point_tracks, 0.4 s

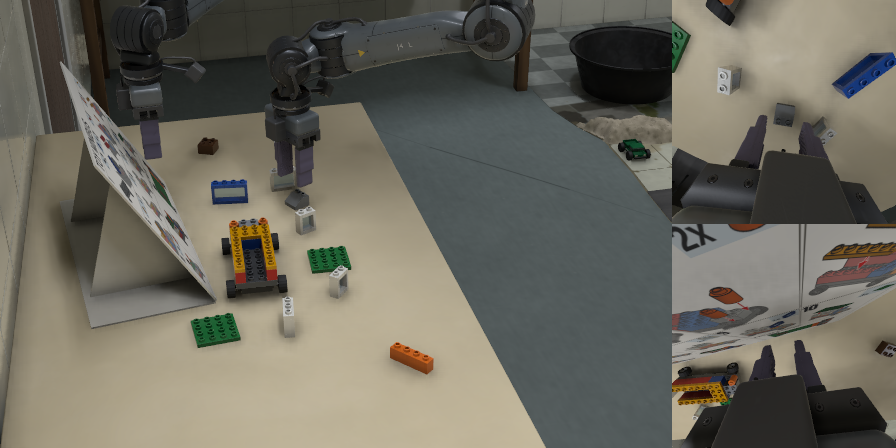R -312 -131 1826, 3 87 50, -23 -48 85, 29. L -72 -89 1887, 3 87 50, -63 -37 68, 45. Base. Camera 925, -3 -87 -50
0: (142.6, 79.7, 1.766)
1: (152.0, 151.9, 1.805)
2: (149.6, 139.8, 1.847)
10: (290.5, 109.2, 1.827)
11: (282.6, 166.0, 1.909)
12: (305.1, 178.7, 1.864)
base: (0.000, 0.000, 0.000)

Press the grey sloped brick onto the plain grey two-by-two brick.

0: (142.8, 79.7, 1.766)
1: (152.2, 151.9, 1.805)
2: (149.8, 139.8, 1.847)
10: (291.1, 123.8, 1.842)
11: (283.3, 179.7, 1.924)
12: (305.7, 192.5, 1.879)
